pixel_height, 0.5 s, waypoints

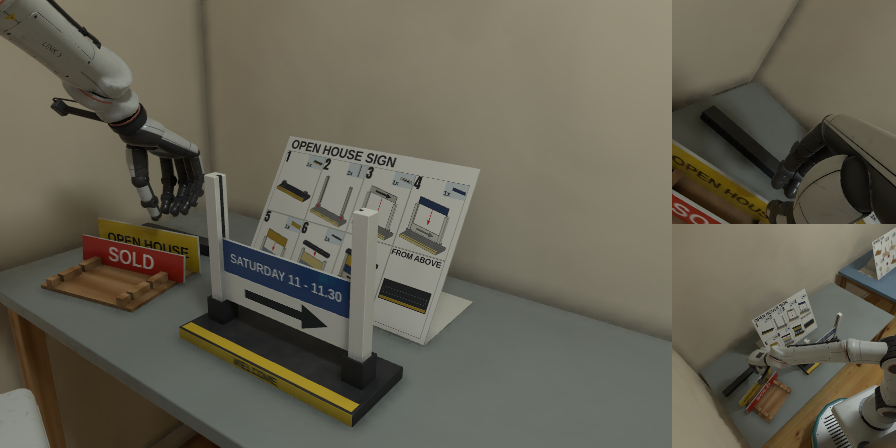R -337 330 985, 2 100 -1, 40 0 91, 13, tips 21 49 177, 30 84 178, 6 84 178, -18 85 173, -39 88 155. Base. Camera 467, 1 34 94, 100 -2 0

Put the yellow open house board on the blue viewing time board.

R143209122500498501501t500500500i500500500m500500500r500501500l500500500 B500500500
